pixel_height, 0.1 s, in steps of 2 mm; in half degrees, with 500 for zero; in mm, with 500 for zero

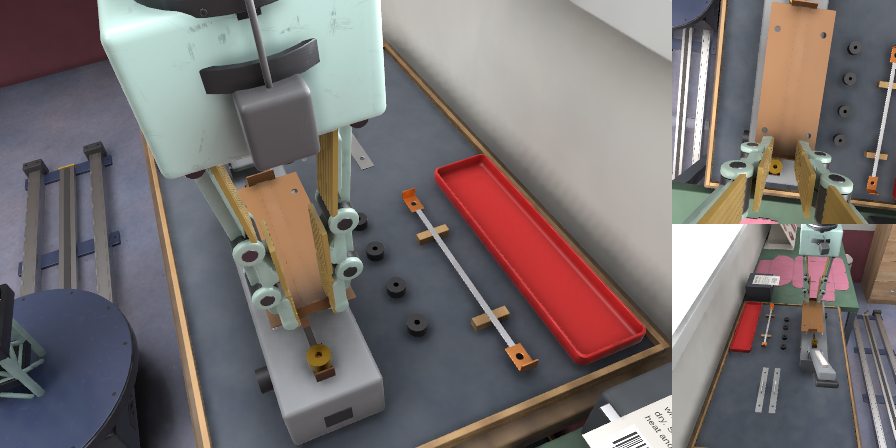R -58 329 249, 0 100 0, 94 0 33, 27. Camera 1245, -8 72 69, 99 11 0

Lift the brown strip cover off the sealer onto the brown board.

R349261460500500500474
